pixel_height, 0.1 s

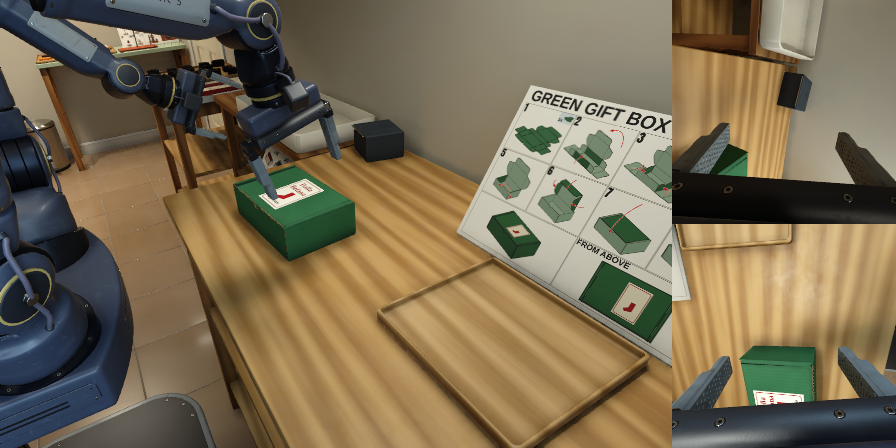R -66 270 612, 21 97 14, -80 26 -54, 110. L -266 278 991, 73 47 49, 39 -88 26, 110. Base. Camera 478, -3 52 86, 100 6 0

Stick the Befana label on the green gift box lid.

done
